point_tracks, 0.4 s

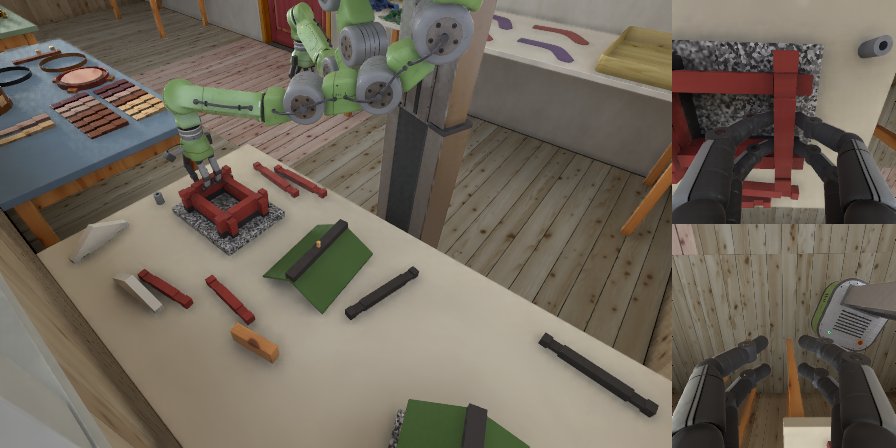R -123 -532 1473, 0 72 70, 76 45 -46, 33, tips 19 -25 146, 18 24 146, -18 24 147, -18 -24 147. L -376 -126 1086, 0 71 70, -76 -45 46, 16, tips 18 16 146, 18 -16 146, -18 -16 147, -18 16 147. Base. Camera 756, 0 -72 -70
0: (301.9, 55.8, 1.389)
1: (298.8, 85.3, 1.485)
2: (308.6, 89.2, 1.461)
3: (0.019, -0.025, 0.146)
4: (0.018, 0.024, 0.146)
5: (-0.018, 0.024, 0.147)
6: (-0.018, -0.024, 0.147)
10: (194.0, 143.6, 1.002)
11: (201.2, 177.0, 1.094)
12: (208.8, 181.9, 1.077)
13: (0.018, 0.016, 0.146)
14: (0.018, -0.016, 0.146)
15: (-0.018, -0.016, 0.147)
16: (-0.018, 0.016, 0.147)
base: (0.000, 0.000, 0.000)

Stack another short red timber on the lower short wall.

0: (302.0, 55.8, 1.389)
1: (298.8, 85.3, 1.485)
2: (308.6, 89.2, 1.460)
10: (194.8, 146.0, 1.007)
11: (203.3, 180.0, 1.096)
12: (207.8, 183.0, 1.086)
13: (0.018, 0.005, 0.142)
14: (0.018, -0.001, 0.139)
15: (-0.018, 0.003, 0.139)
16: (-0.018, -0.003, 0.139)
